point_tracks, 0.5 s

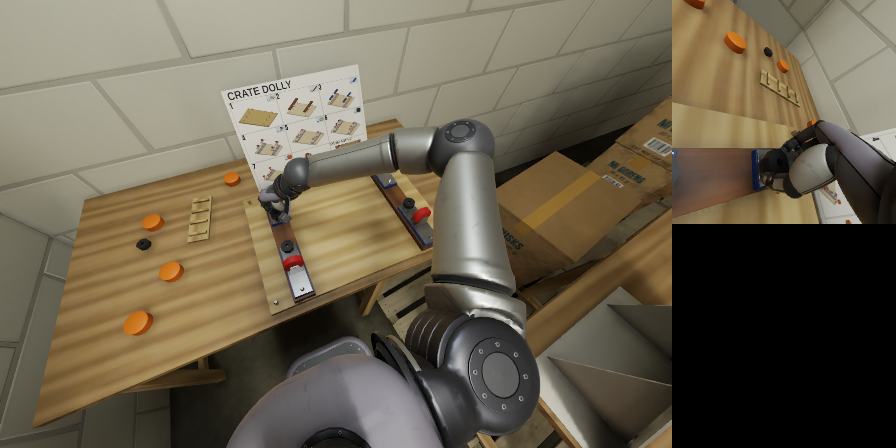R -169 -30 639, 0 54 84, -92 -32 21, 16, tips 12 19 104, 13 58 105, 5 37 53, -9 36 47. Base. Head -23 57. Camera 593, 0 -54 -84
0: (263.7, 182.9, 0.538)
1: (280.5, 214.3, 0.635)
2: (269.4, 210.4, 0.642)
3: (0.012, 0.019, 0.104)
4: (0.013, 0.058, 0.105)
5: (0.005, 0.037, 0.053)
6: (-0.009, 0.036, 0.047)
base: (0.000, 0.000, 0.000)
head: (-0.398, 0.999)

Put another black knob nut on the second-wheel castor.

0: (264.0, 183.6, 0.539)
1: (281.6, 215.1, 0.636)
2: (268.8, 210.5, 0.645)
3: (0.012, 0.014, 0.104)
4: (0.013, 0.062, 0.105)
